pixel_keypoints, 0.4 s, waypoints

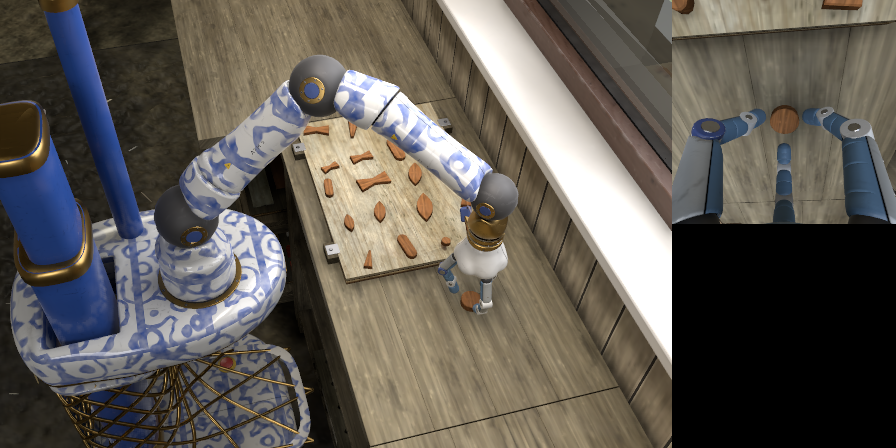R 248 123 1370, 0 66 75, 94 25 -22, 49, tips 0 -32 146, 28 16 147, -28 16 147. Base. Camera 1943, 0 -66 -75

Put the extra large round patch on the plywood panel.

R643546510t500500500i500500500m500500500 B500500500
